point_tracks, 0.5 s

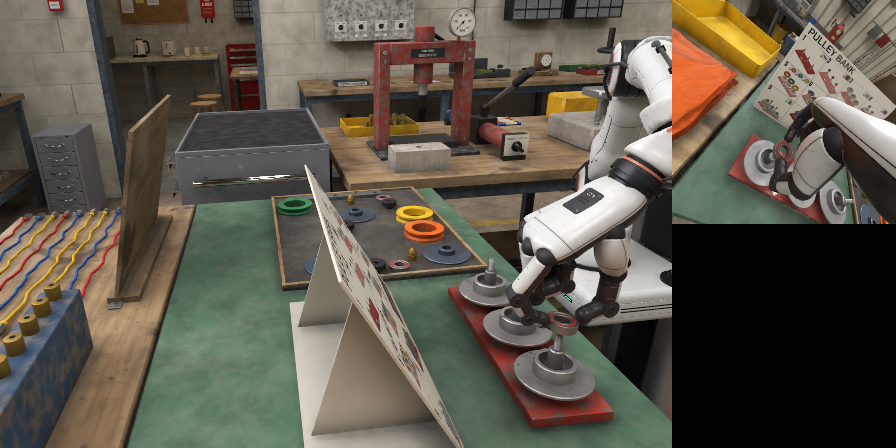R 294 132 687, 2 93 38, -99 6 -9, 20, tips 24 39 155, 24 95 156, 9 64 89, -14 61 79, -31 59 72. Base. Camera 501, -3 -93 -37
0: (573.1, 239.9, 0.642)
1: (574.0, 322.4, 0.689)
2: (545.1, 324.9, 0.685)
3: (0.024, 0.039, 0.155)
4: (0.024, 0.095, 0.156)
5: (0.009, 0.064, 0.089)
6: (-0.014, 0.061, 0.079)
7: (-0.031, 0.059, 0.072)
base: (0.000, 0.000, 0.000)

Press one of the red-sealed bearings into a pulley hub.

0: (558.0, 264.8, 0.661)
1: (565.1, 345.2, 0.701)
2: (547.6, 348.2, 0.700)
3: (0.026, 0.050, 0.150)
4: (0.025, 0.086, 0.154)
5: (0.010, 0.064, 0.090)
6: (-0.015, 0.060, 0.080)
7: (-0.030, 0.059, 0.073)
